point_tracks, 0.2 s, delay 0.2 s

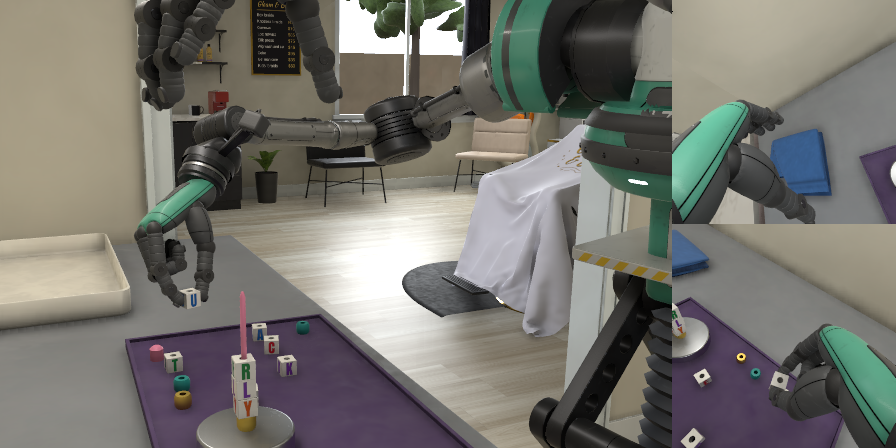R -168 78 775, 24 96 -10, -77 13 -62, 4, tips 15 33 124, 15 61 125, 6 44 68, -10 41 61, -21 40 55. L -55 -88 430, 0 98 20, 84 -11 52, 96, tips 15 12 123, 21 -106 124, 4 -106 125, -13 -107 122, -28 -104 102. Camera 337, 0 -98 -20
0: (164.7, 190.5, 0.787)
1: (197.4, 289.3, 0.783)
2: (178.0, 293.5, 0.767)
3: (0.015, 0.033, 0.124)
4: (0.015, 0.061, 0.125)
5: (0.006, 0.044, 0.068)
6: (-0.010, 0.041, 0.061)
7: (-0.021, 0.040, 0.055)
10: (242.8, -120.7, 0.406)
11: (326.3, 84.2, 0.460)
12: (158.4, 84.6, 0.399)
13: (0.015, 0.012, 0.123)
14: (0.021, -0.106, 0.124)
15: (0.004, -0.106, 0.125)
16: (-0.013, -0.107, 0.122)
17: (-0.028, -0.104, 0.102)

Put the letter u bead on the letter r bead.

0: (188.3, 157.5, 0.705)
1: (216.3, 269.7, 0.692)
2: (197.3, 272.3, 0.683)
3: (0.016, 0.045, 0.121)
4: (0.017, 0.051, 0.122)
5: (0.006, 0.044, 0.064)
6: (-0.010, 0.042, 0.057)
7: (-0.021, 0.041, 0.053)
10: (242.5, -120.7, 0.406)
11: (326.0, 84.2, 0.460)
12: (158.0, 84.5, 0.399)
